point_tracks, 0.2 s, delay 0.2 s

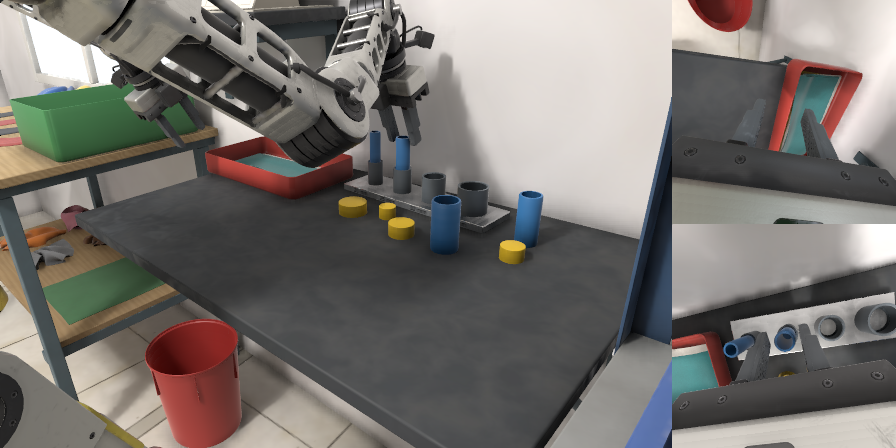R 116 -153 867, 31 73 62, 71 26 -65, 36. L -291 -181 997, 37 65 66, 60 -71 37, 45. Base. Camera 335, -4 -91 -41
0: (385.8, 70.2, 0.793)
1: (389.9, 131.7, 0.885)
2: (416.2, 136.3, 0.849)
10: (150.6, 80.2, 0.918)
11: (199.0, 120.9, 1.009)
12: (175.8, 142.0, 0.985)
base: (0.000, 0.000, 0.000)

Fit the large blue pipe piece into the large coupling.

0: (404.0, 61.2, 0.758)
1: (406.7, 126.2, 0.851)
2: (434.6, 130.8, 0.814)
10: (150.5, 80.2, 0.918)
11: (198.9, 120.9, 1.009)
12: (175.7, 142.1, 0.985)
